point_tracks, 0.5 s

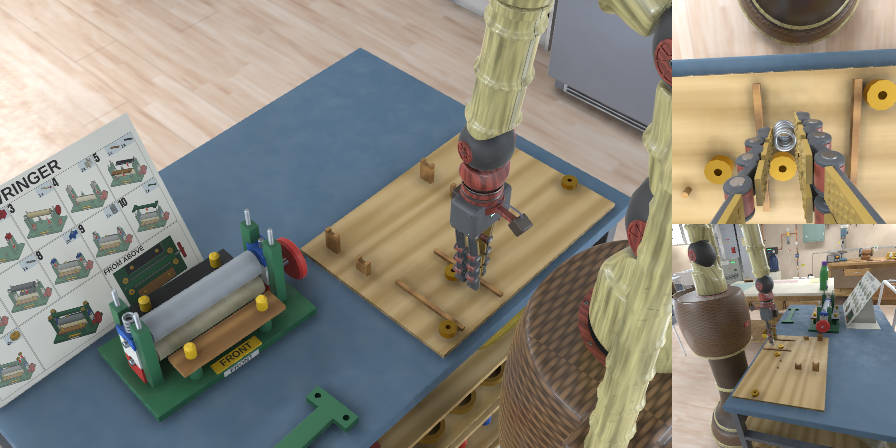R 230 76 1574, 4 70 71, -72 51 -47, 19. Base. Camera 2110, -4 -70 -71
0: (478.2, 218.0, 1.489)
1: (480.6, 262.7, 1.583)
2: (465.5, 275.2, 1.565)
base: (0.000, 0.000, 0.000)

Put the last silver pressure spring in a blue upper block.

0: (422.5, 184.8, 1.442)
1: (427.7, 233.5, 1.536)
2: (413.0, 244.6, 1.520)
